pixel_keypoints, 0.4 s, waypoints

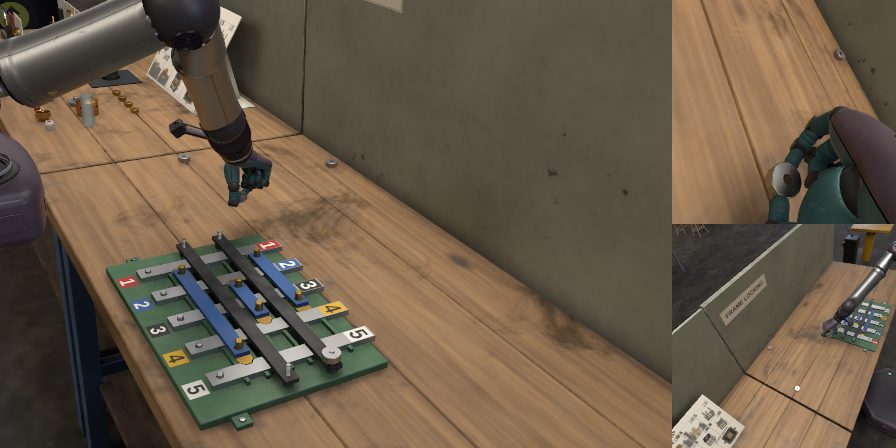R -185 -44 1479, -4 89 45, 28 -42 86, 14, tips 17 27 107, 17 65 108, 6 46 63, -10 43 56, -22 42 51. Base. Camera 702, 5 -89 -45

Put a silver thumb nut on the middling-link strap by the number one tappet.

R389402455389493460391486453t500505498i501493497m500500500r500500500l501500500 B500500500
